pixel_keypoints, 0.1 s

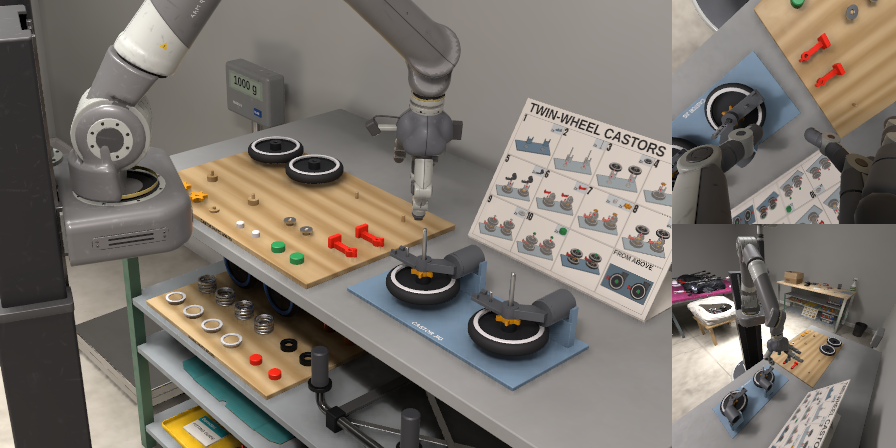R 148 -50 1773, -4 85 53, 2 -53 85, 56, tips 0 -41 175, 30 125 157, 0 38 178, -30 121 160. Base. Camera 907, 0 -90 -44

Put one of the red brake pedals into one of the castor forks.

R572367518565470516570437518t500499500i500500500m500500500r500503497 B500500500
